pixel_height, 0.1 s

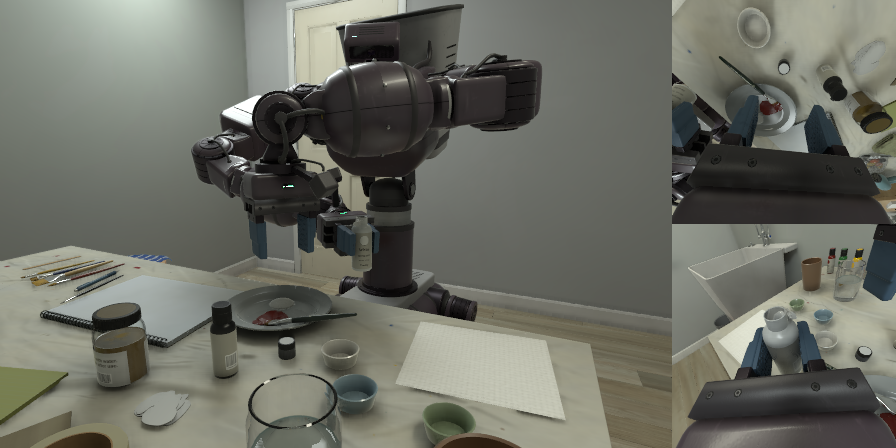R 43 169 659, 36 10 -93, -93 -1 -36, 33. L -77 145 553, 0 100 -1, -89 -1 -46, 58. Camera 318, 0 20 98, 100 1 0

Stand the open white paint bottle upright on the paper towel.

R392245149500491500492 L282244173500500500500
